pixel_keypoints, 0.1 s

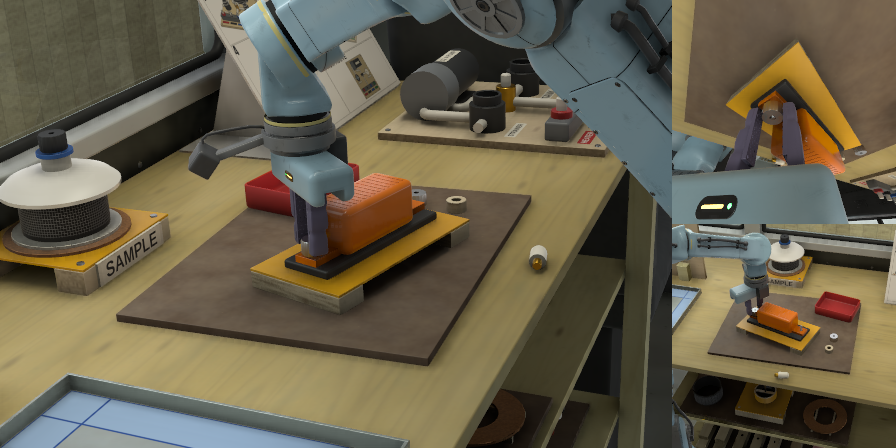R -30 7 1059, 5 92 38, -41 -32 85, 25. Camera 1331, -6 -92 -38

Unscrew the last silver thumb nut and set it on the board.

R459336497479520502456504493
